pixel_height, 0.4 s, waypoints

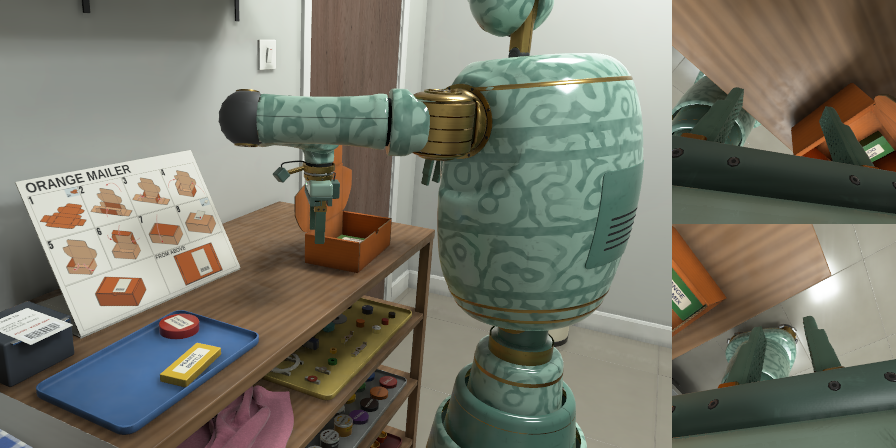R 268 363 1573, -12 99 11, 68 0 73, 40. L -29 413 1248, -1 100 2, -16 -2 99, 81. Base. Camera 535, 1 30 95, 100 -3 0

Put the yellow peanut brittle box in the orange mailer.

R430178172500500500500 L276257114499451499500 B500500500
